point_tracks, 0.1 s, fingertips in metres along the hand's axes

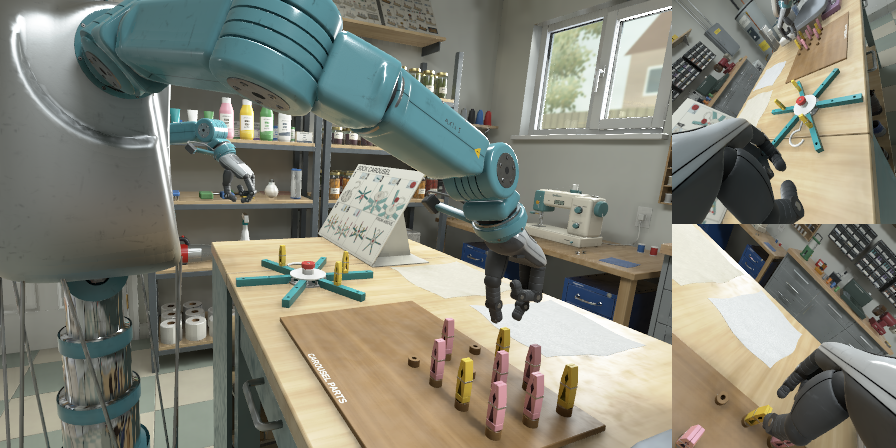R 247 127 570, -9 98 18, 92 1 40, 12, tips 15 28 124, 15 67 125, 6 44 74. L -270 -57 1100, -5 98 18, -93 -12 35, 6, tips 17 -31 107, 18 -62 108, 6 -44 74. Base. Camera 316, 5 -98 -19
0: (521.0, 229.9, 0.548)
1: (498.0, 312.0, 0.563)
2: (514.8, 310.3, 0.576)
3 thumb: (0.015, 0.028, 0.124)
4 index: (0.015, 0.067, 0.125)
5 middle: (0.006, 0.044, 0.074)
10: (238.5, 159.0, 1.078)
11: (234.1, 202.1, 1.105)
12: (242.1, 203.1, 1.096)
13 thumb: (0.017, -0.031, 0.107)
14 index: (0.018, -0.062, 0.108)
15 middle: (0.006, -0.044, 0.074)
base: (0.000, 0.000, 0.000)

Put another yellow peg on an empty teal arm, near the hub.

0: (521.1, 229.9, 0.548)
1: (499.1, 312.5, 0.562)
2: (515.9, 310.6, 0.575)
3 thumb: (0.015, 0.028, 0.125)
5 middle: (0.006, 0.044, 0.073)
10: (238.5, 159.1, 1.079)
11: (234.0, 202.2, 1.106)
12: (242.2, 203.1, 1.096)
